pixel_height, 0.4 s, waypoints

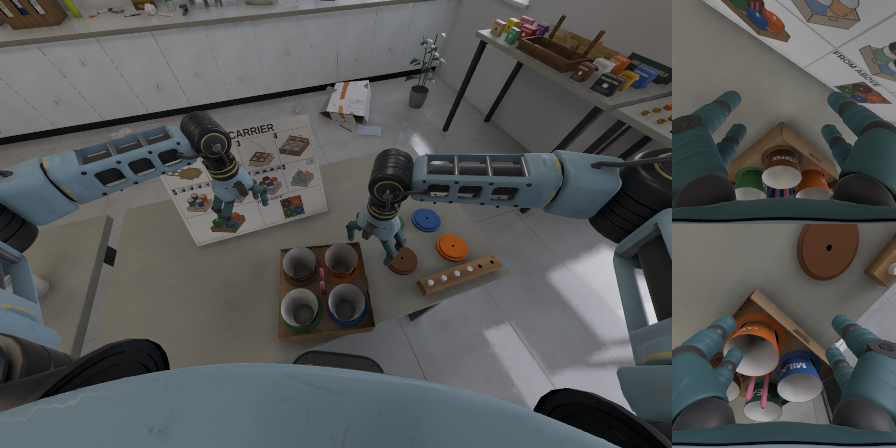R 89 489 266, 0 100 -1, 77 0 -63, 88, tips 19 -52 131, 19 52 131, -19 52 131, -19 -52 131. L -237 482 363, 0 100 -1, 63 0 77, 79, tips 19 48 131, 19 -47 131, -19 -48 131, -19 48 131. Base. Head 6 56. Camera 631, 0 83 55, 100 0 0

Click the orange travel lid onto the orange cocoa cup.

R372244147501500500501t500500500i500500500m500500500r500500500 L243210153501500500499t500500500i500499500m500499500r500500500 B513498502
